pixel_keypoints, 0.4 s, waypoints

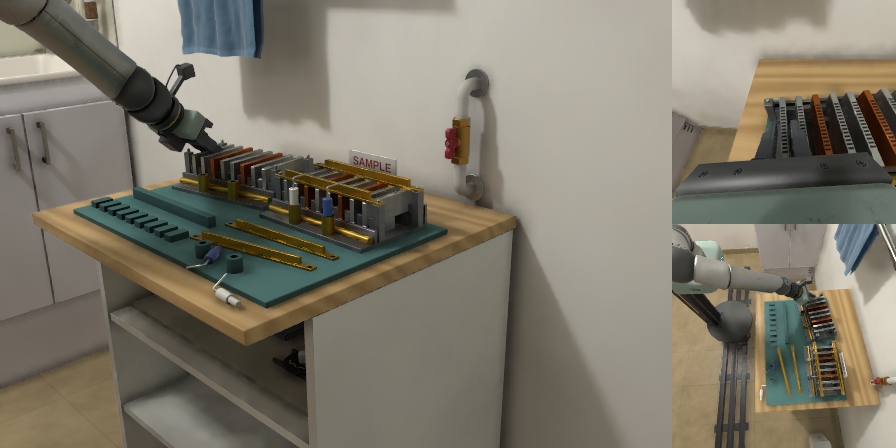R -238 -141 1392, 48 40 78, 79 19 -58, 18. Base. Camera 400, -2 -94 -34

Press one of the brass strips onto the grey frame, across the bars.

R334328495368375496382378495 B500500500
